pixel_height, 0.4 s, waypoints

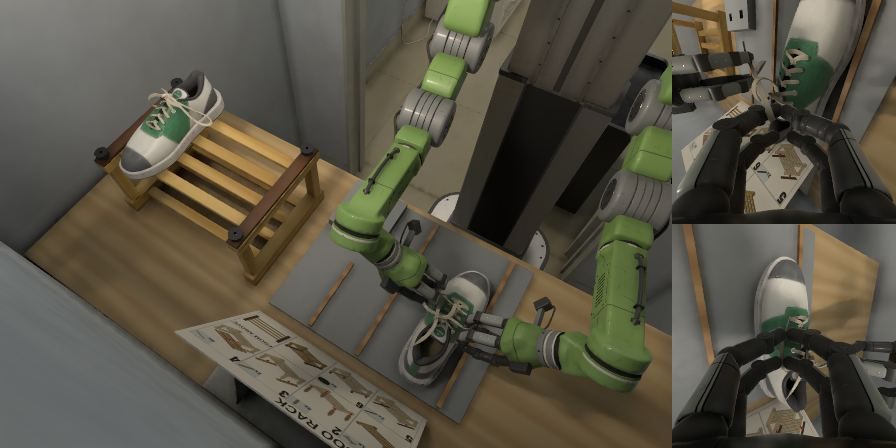R 145 900 348, 56 81 -15, 70 -56 -43, 0, tips 18 -4 144, 18 10 144, -18 5 143, -18 -10 143. L 207 885 254, -63 70 34, 61 72 -33, 0, tips 18 2 143, 18 -9 144, -18 -12 146, -18 11 146. Base. Camera 1024, -4 87 49, 100 4 0

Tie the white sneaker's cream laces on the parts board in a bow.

R428291123504497517500t500509495i500487494m500485492r500515493 L467335137t500496498i500512495m500500500r500500500 B500500500
